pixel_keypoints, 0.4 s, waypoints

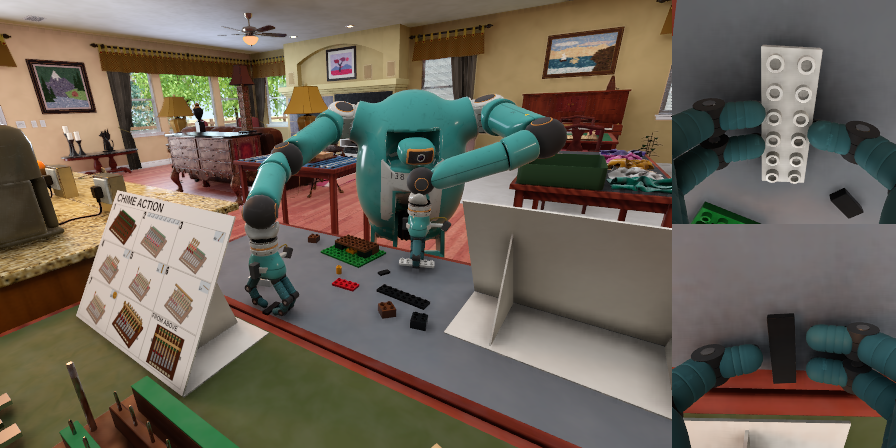R -147 197 773, 4 95 32, 87 12 -47, 26, tips 0 -22 129, 12 21 131, -12 21 131. L 226 110 946, 3 94 35, -26 34 -90, 25, tips 0 23 129, 12 -19 130, -12 -19 130. Base. Camera 436, -4 -94 -33

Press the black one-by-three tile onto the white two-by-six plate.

R430557501430625498441630505t500505500i500495500m500495500 L581497500578561507579554493t500490495i500507496m500508497 B500500500
